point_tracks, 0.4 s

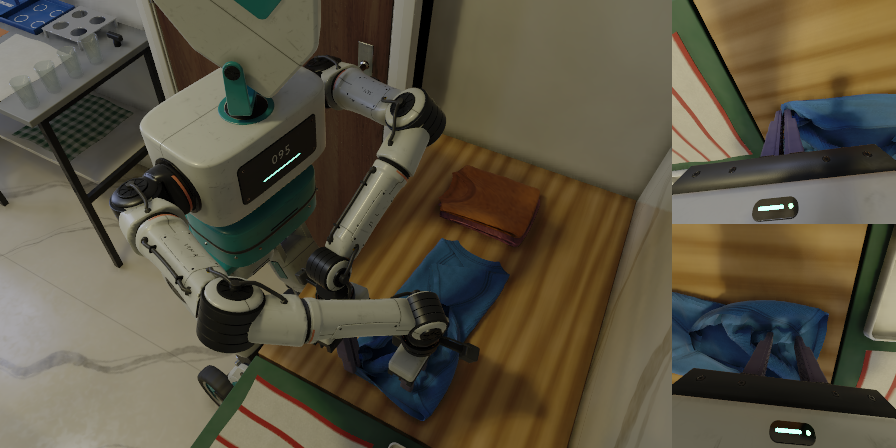R 151 294 1051, 5 58 81, -57 68 -45, 40. L 31 276 1065, 17 78 61, 59 -57 57, 4. Base. Camera 1013, -1 -64 -77
0: (416.9, 349.3, 0.953)
1: (420.2, 361.2, 1.064)
2: (404.7, 386.2, 1.037)
10: (341.1, 322.3, 0.992)
11: (354.1, 358.2, 1.072)
12: (347.3, 366.9, 1.058)
base: (0.000, 0.000, 0.000)

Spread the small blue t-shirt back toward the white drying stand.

0: (418.4, 346.9, 0.957)
1: (419.3, 363.1, 1.063)
2: (409.0, 379.6, 1.045)
10: (341.2, 322.8, 0.993)
11: (354.3, 358.5, 1.073)
12: (347.2, 367.5, 1.059)
